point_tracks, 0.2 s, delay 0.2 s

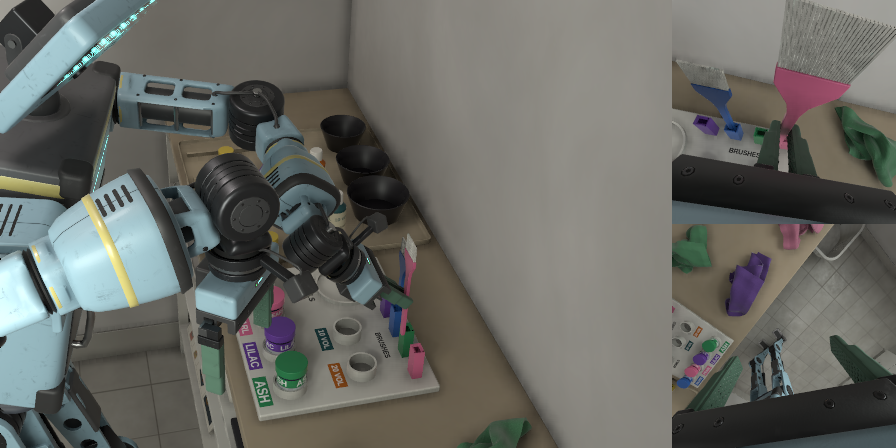R -110 142 1091, -4 81 58, -37 53 -77, 110. L 111 123 1597, 71 44 55, 26 57 -78, 11. Base. Camera 1194, 4 -81 -58
0: (237.4, 264.3, 1.022)
1: (263.2, 313.3, 1.141)
2: (212.5, 384.6, 1.041)
10: (351.1, 266.7, 1.531)
11: (404.3, 302.3, 1.585)
12: (398.4, 290.6, 1.609)
base: (0.000, 0.000, 0.000)

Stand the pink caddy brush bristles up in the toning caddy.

0: (237.5, 264.7, 1.022)
1: (263.2, 313.7, 1.141)
2: (212.5, 385.0, 1.041)
10: (362.7, 274.4, 1.522)
11: (414.6, 310.4, 1.577)
12: (409.5, 300.1, 1.599)
